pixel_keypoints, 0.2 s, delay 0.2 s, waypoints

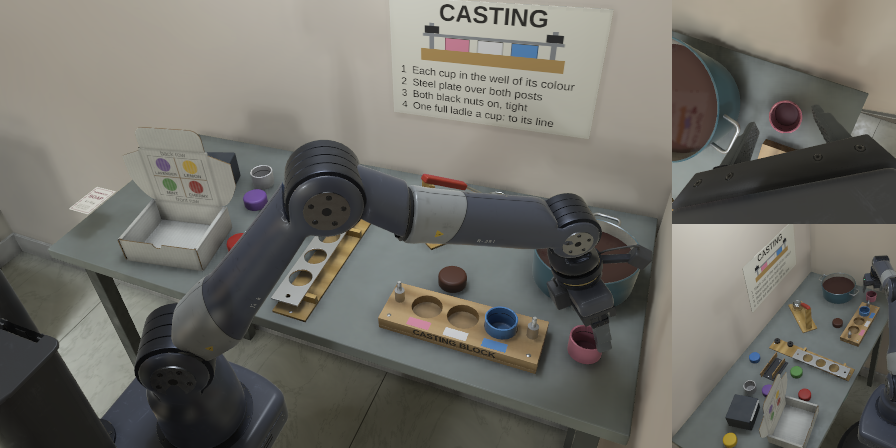R 401 156 939, 39 69 61, 14 61 -78, 78. Base. Camera 824, -10 -77 -62

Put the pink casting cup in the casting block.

R737599525 B501500500
